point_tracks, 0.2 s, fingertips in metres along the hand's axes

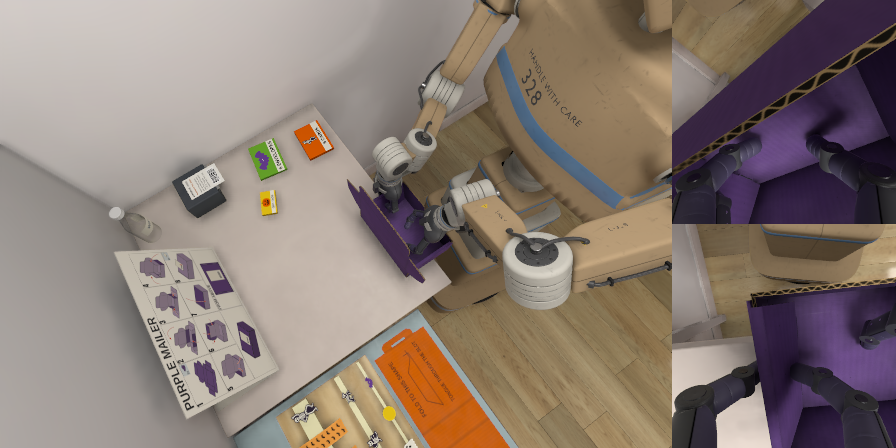R 137 -62 1006, 7 35 94, 42 84 -34, 17, tips 0 -21 145, 0 12 143. L 197 32 987, -38 29 88, -6 94 -33, 40, tips 0 28 146, 0 -28 147. Base. Camera 971, -7 -33 -94
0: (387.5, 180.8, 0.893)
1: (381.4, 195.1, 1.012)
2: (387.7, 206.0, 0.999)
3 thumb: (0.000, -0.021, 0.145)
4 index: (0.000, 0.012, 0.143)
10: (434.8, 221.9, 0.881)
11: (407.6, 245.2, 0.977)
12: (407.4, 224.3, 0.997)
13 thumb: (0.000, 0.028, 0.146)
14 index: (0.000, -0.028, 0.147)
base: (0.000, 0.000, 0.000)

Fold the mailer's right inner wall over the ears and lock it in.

0: (390.9, 186.2, 0.900)
1: (383.7, 199.0, 1.018)
2: (387.7, 205.2, 1.013)
3 thumb: (0.000, -0.011, 0.142)
4 index: (0.000, 0.008, 0.143)
10: (434.3, 222.7, 0.889)
11: (407.9, 250.0, 0.981)
12: (407.6, 221.6, 1.009)
13 thumb: (0.000, 0.034, 0.147)
14 index: (0.000, -0.045, 0.150)
